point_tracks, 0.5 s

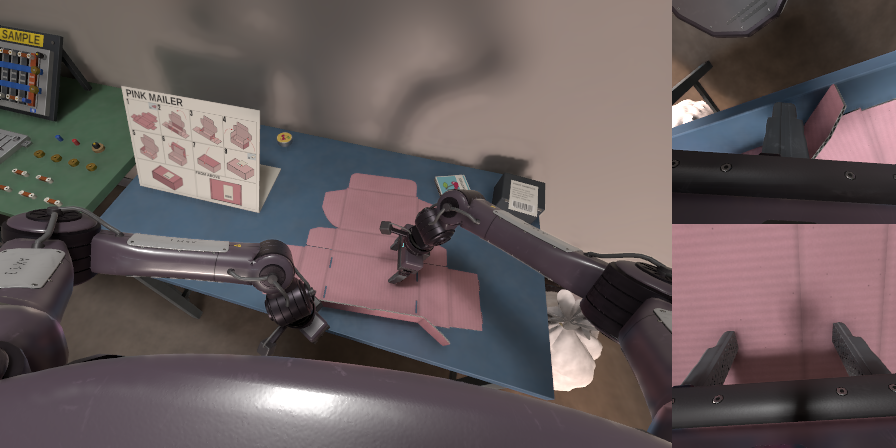R 159 107 817, -25 49 83, 15 -83 53, 90. L -60 233 698, 10 48 87, -72 -57 39, 0. Base. Head 7 57. Camera 1542, 0 -54 -84
0: (414.1, 243.3, 0.717)
1: (392.3, 280.9, 0.788)
2: (394.1, 244.7, 0.846)
10: (298.8, 311.6, 0.593)
11: (306.5, 319.7, 0.702)
12: (312.4, 325.7, 0.694)
base: (0.000, 0.000, 0.000)
head: (0.122, 1.000)

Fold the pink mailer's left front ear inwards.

0: (412.8, 246.7, 0.724)
1: (391.5, 283.9, 0.795)
2: (393.1, 247.6, 0.854)
10: (284.7, 286.3, 0.646)
11: (294.3, 296.5, 0.756)
12: (300.9, 300.0, 0.750)
head: (0.124, 1.000)
